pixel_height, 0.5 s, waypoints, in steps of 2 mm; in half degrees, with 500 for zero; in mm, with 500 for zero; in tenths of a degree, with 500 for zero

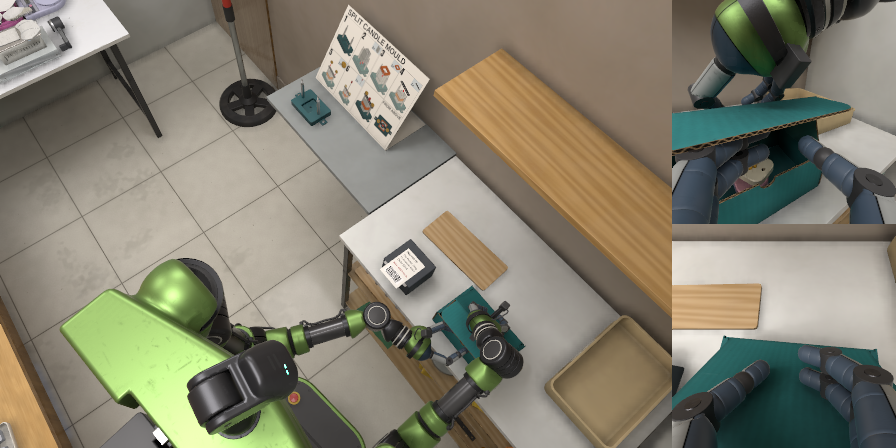R 432 1330 381, 43 79 44, 72 0 -69, 26, tips 0 -22 145, 12 21 147, -12 21 146. L 341 1325 307, 99 11 4, 4 1 -100, 26, tips 0 22 146, 12 -21 147, -12 -21 146. Base. Camera 2271, 1 90 44, 100 -1 0

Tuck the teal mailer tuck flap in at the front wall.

R489315470500500500501t500500500i500500500m500500500 L458343471500500500501i500500500m500500501 B500500500
